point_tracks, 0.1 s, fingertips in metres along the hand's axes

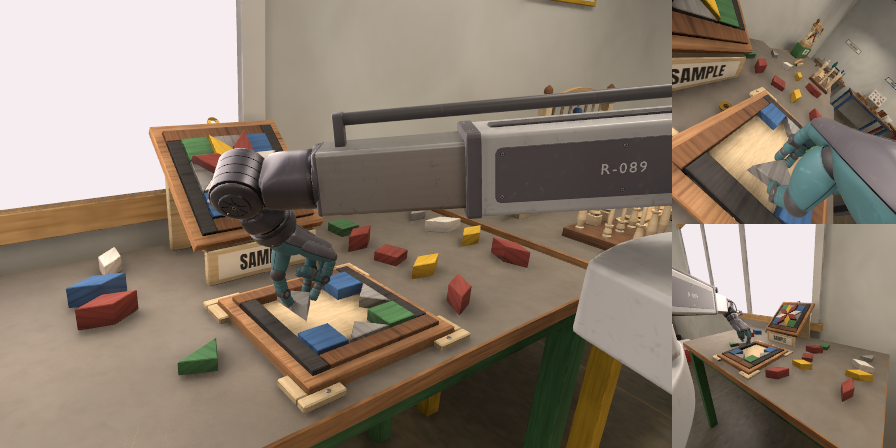R -55 108 780, -4 93 37, 74 -22 64, 26, tips 15 25 122, 24 66 123, 6 66 123, -8 28 64, -17 31 56. Base. Camera 1281, 5 -94 -34
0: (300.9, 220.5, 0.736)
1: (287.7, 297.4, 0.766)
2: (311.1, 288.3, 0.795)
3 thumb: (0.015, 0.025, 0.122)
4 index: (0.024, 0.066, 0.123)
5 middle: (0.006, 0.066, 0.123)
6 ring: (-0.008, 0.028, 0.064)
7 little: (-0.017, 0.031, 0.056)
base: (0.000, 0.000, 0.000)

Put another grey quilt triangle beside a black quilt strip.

0: (295.7, 222.9, 0.733)
1: (286.3, 298.1, 0.768)
2: (303.4, 292.6, 0.786)
3 thumb: (0.017, 0.037, 0.119)
4 index: (0.023, 0.058, 0.121)
5 middle: (0.006, 0.060, 0.121)
6 ring: (-0.008, 0.029, 0.064)
7 little: (-0.016, 0.031, 0.057)
